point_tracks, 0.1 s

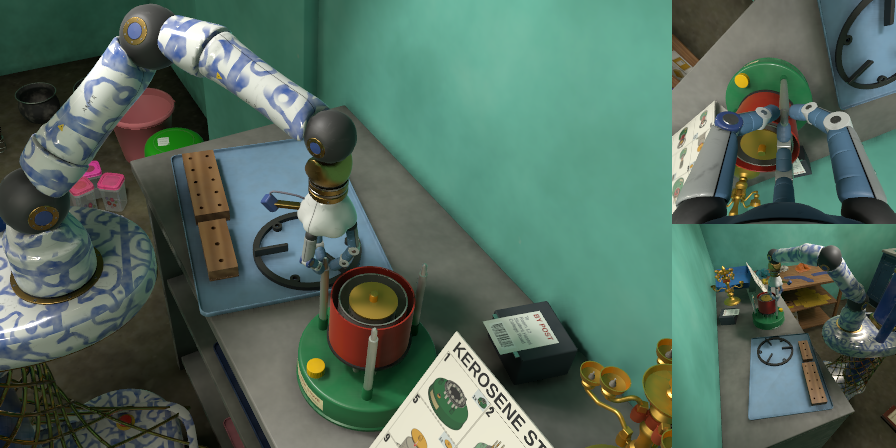R -18 62 1143, -4 73 68, 61 -52 60, 14, tips 0 -14 146, 13 8 146, -13 7 146. Base. Camera 1052, 4 -74 -68
0: (326.6, 205.8, 1.062)
1: (317.9, 266.2, 1.133)
2: (330.6, 254.8, 1.153)
3: (0.000, -0.014, 0.146)
4: (0.013, 0.008, 0.146)
5: (-0.013, 0.007, 0.146)
base: (0.000, 0.000, 0.000)

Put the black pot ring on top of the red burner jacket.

0: (326.7, 205.7, 1.062)
1: (316.9, 267.1, 1.131)
2: (331.7, 253.7, 1.155)
3: (0.000, -0.018, 0.147)
4: (0.016, 0.009, 0.146)
5: (-0.016, 0.009, 0.147)
